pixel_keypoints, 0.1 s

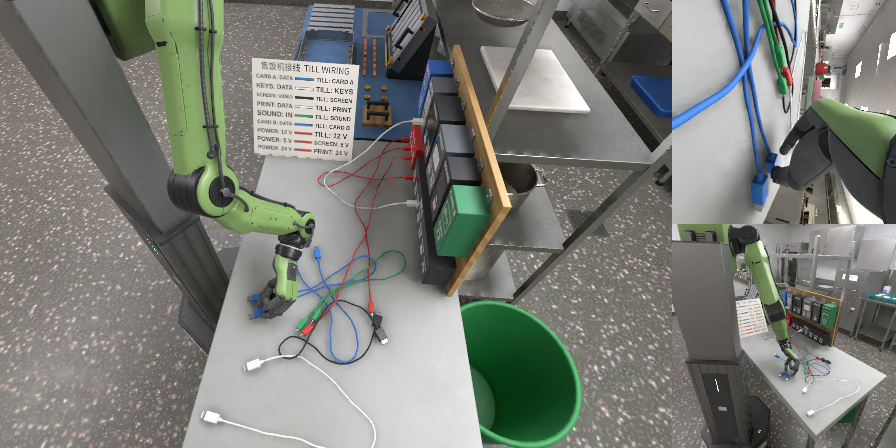R -176 205 827, -72 66 22, 47 69 -54, 9, tips 15 30 124, 15 64 125, 6 43 74, -10 40 66. Base. Camera 1628, 2 -61 -79

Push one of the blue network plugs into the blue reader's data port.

R461582507426621506428633511t500502501i500498501m500500500r500500500 B500500500
